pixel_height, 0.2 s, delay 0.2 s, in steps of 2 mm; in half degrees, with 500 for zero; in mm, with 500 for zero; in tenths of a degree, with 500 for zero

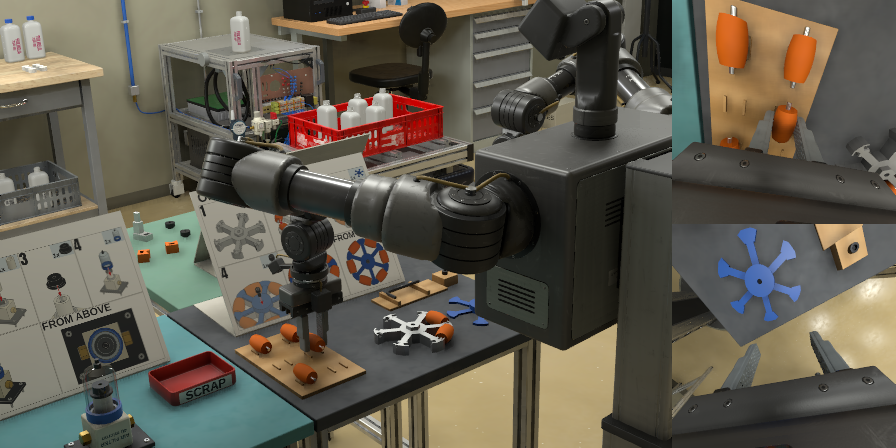R 329 745 1847, 0 100 0, -34 0 94, 70. L -82 824 1621, -1 100 0, 81 0 58, 29. Base. Camera 1697, -2 34 94, 100 5 0

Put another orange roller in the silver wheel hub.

R513247476 L325323450499484498492 B500500500
